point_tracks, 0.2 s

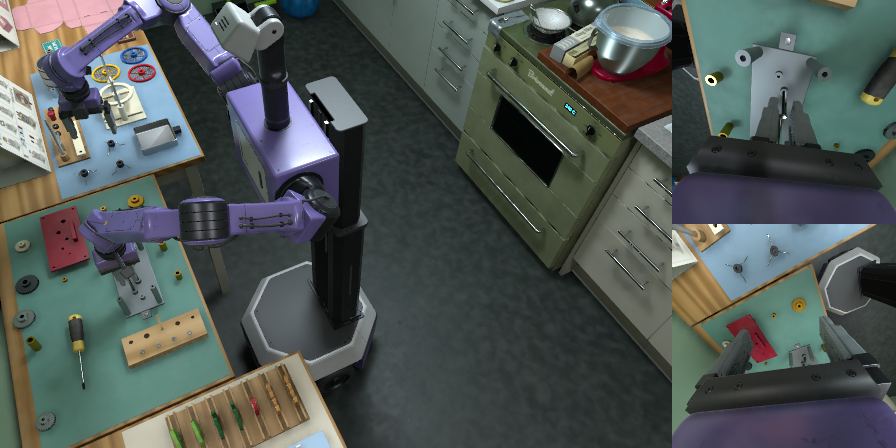R -658 -254 1514, -1 61 79, 98 -15 13, 94. L -537 138 1437, -1 61 79, -90 35 -28, 19. Base. Camera 1309, 1 -61 -79
0: (76.9, 94.3, 1.418)
1: (70.9, 132.0, 1.506)
2: (114.4, 126.6, 1.521)
10: (112.3, 249.9, 1.342)
11: (118.9, 279.3, 1.431)
12: (134.2, 273.6, 1.442)
base: (0.000, 0.000, 0.000)

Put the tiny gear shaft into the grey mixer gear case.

0: (76.9, 94.3, 1.418)
1: (70.9, 132.1, 1.506)
2: (114.4, 126.6, 1.521)
10: (110.5, 246.6, 1.331)
11: (117.3, 276.4, 1.420)
12: (132.7, 270.7, 1.431)
